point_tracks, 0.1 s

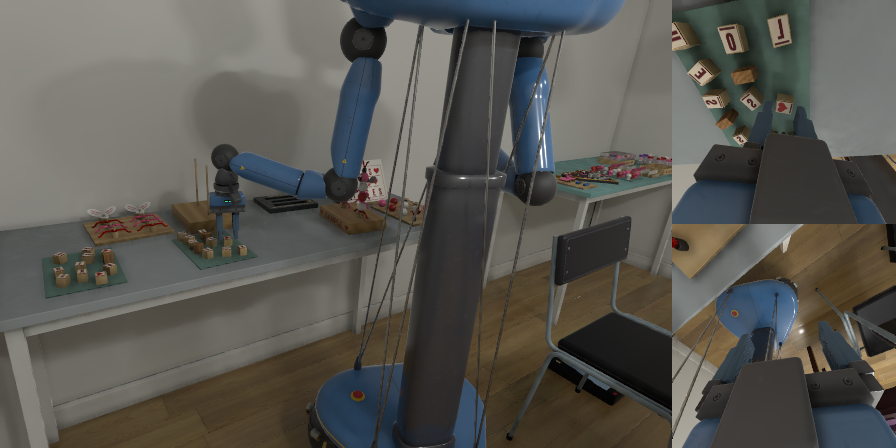R 431 -48 1447, -6 94 34, 98 -2 22, 94. L -312 30 1261, -5 94 34, 95 -6 32, 32. Base. Camera 512, 6 -94 -34
0: (470.8, 173.2, 1.406)
1: (449.0, 208.8, 1.435)
2: (480.3, 208.5, 1.459)
10: (225.6, 193.3, 1.220)
11: (236.2, 232.7, 1.269)
12: (217.7, 233.9, 1.253)
base: (0.000, 0.000, 0.000)

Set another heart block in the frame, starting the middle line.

10: (225.8, 196.9, 1.224)
11: (236.2, 236.0, 1.273)
12: (217.8, 237.3, 1.256)
